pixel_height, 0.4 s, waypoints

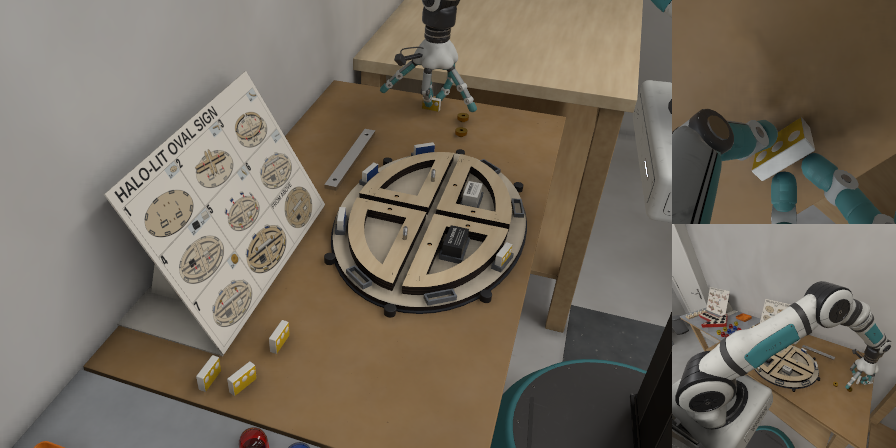R 229 755 1512, 0 100 0, 45 0 89, 26, tips 0 -21 147, 112 -36 129, 12 17 146, -12 17 146, -112 -36 129. Base. Camera 786, 0 60 80, 100 1 0

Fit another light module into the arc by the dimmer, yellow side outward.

R431096032500500500474t500511500i500500500m496494500r504494500l500500500 B500500500
